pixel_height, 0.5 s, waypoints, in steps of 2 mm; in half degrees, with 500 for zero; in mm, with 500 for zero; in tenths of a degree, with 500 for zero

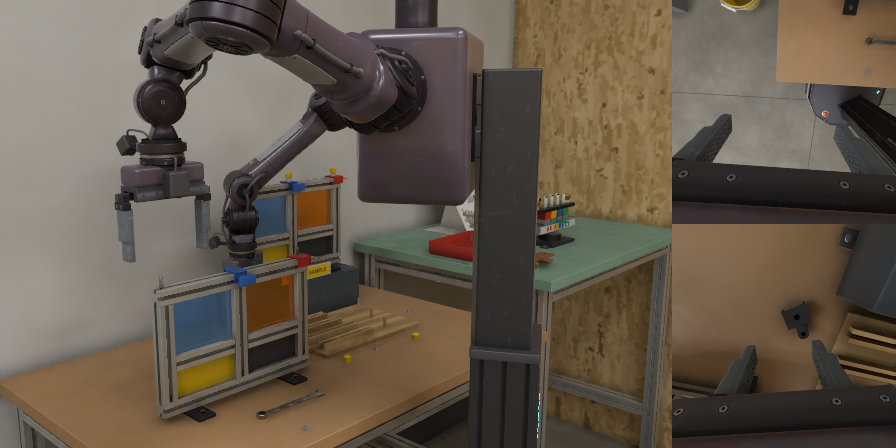R -220 510 1658, 1 100 -1, 44 0 90, 58. L -248 228 1030, 0 100 0, 72 0 69, 110. Base. Camera 1344, 0 19 98, 100 1 0

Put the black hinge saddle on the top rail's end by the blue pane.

R246324388500467501500 L166246558500500500500
